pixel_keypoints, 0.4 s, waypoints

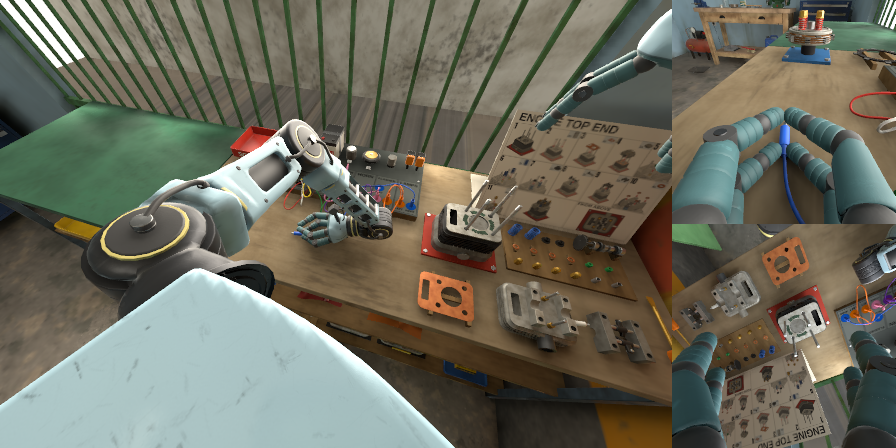R 354 -118 300, 0 59 81, -74 -55 40, 112, tips 19 -66 131, 19 66 131, -19 66 131, -19 -66 131. L -94 19 675, -96 9 26, 8 -80 59, 0, tips 19 7 131, 19 -7 131, -19 -10 131, -19 10 132. Base. Head 43 54. Camera 1404, 0 -59 -81

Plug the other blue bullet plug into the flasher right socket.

R879182501833397501712338501 L507504504t500494500i500507499m500501499r500499499 B500500500 E498499
